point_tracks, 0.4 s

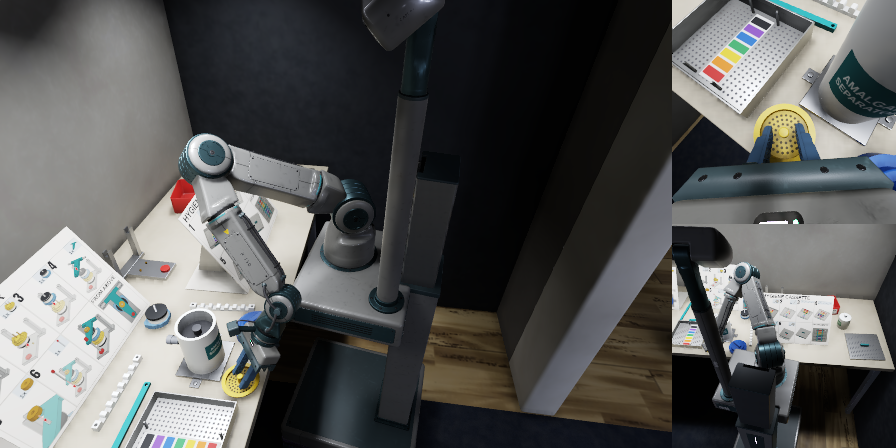R -224 361 935, -48 83 27, -53 -53 67, 32. Base. Camera 879, 1 -79 -61
0: (262.2, 337.3, 0.902)
1: (244.5, 384.2, 0.918)
2: (236.4, 367.1, 0.952)
base: (0.000, 0.000, 0.000)

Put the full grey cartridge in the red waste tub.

0: (257.8, 318.3, 0.861)
1: (242.9, 367.2, 0.883)
2: (235.0, 350.0, 0.918)
